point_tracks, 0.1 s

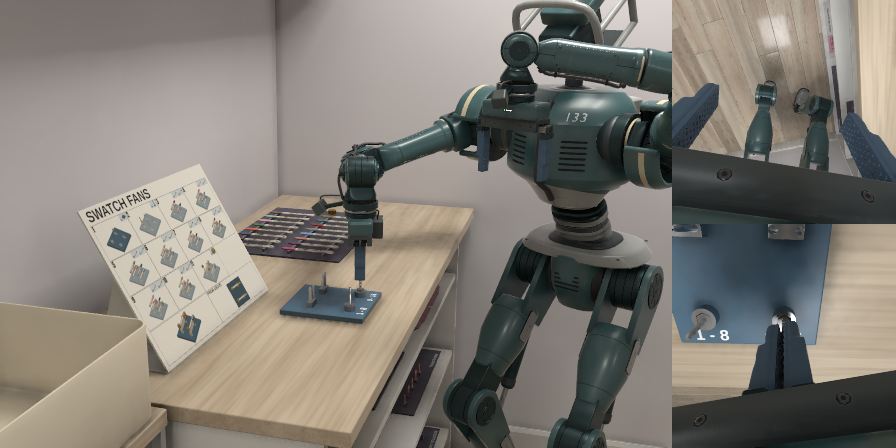R 48 100 1664, 0 97 26, 4 -26 96, 3. L 312 -97 1459, 0 96 26, -72 -19 67, 110. Base. Camera 1399, 0 -96 -26
0: (359.5, 214.9, 1.633)
1: (358.8, 274.2, 1.653)
2: (359.0, 270.5, 1.675)
10: (515.1, 100.3, 1.427)
11: (480.3, 163.2, 1.503)
12: (543.6, 173.6, 1.415)
base: (0.000, 0.000, 0.000)

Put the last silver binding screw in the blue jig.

0: (359.0, 216.3, 1.634)
1: (358.3, 275.3, 1.655)
2: (358.4, 272.2, 1.675)
